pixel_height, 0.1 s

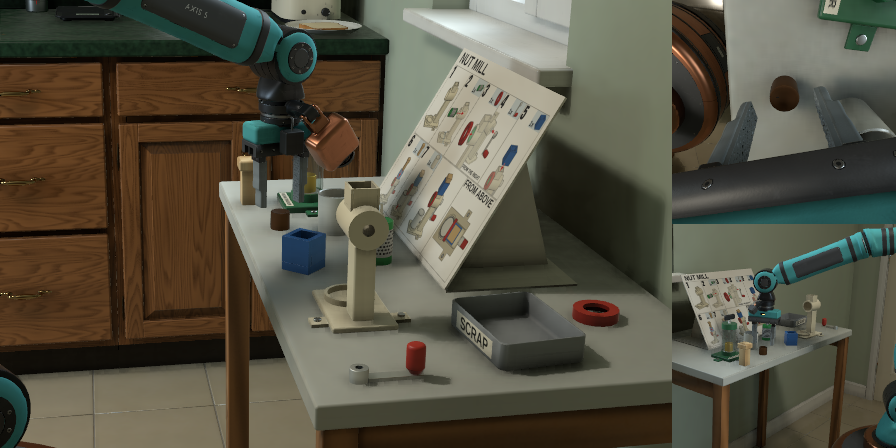R -75 490 1683, 0 100 0, 85 0 53, 56. Camera 541, 1 30 95, 100 -3 0

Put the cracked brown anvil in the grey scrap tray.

R279198047500500500500
